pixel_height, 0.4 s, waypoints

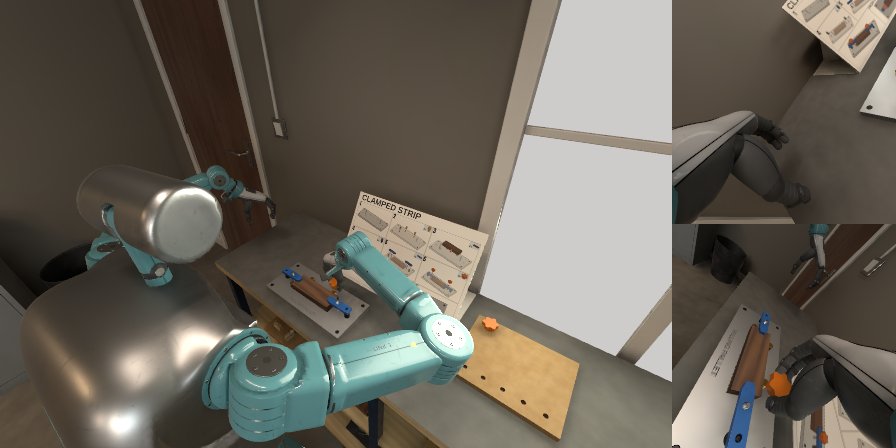R -50 652 644, 0 100 -1, -43 0 90, 31, tips 14 23 124, 24 69 125, 6 70 125. L -331 610 960, -1 100 0, -88 -1 -47, 69, tips 15 -5 125, 24 -88 126, 7 -88 126. Base. Camera 760, -4 56 82, 100 7 0

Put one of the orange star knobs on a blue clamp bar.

R302267107501469500485t501516496i499493498m500492497 L260217150500500500499t500500500i500500500m500500500
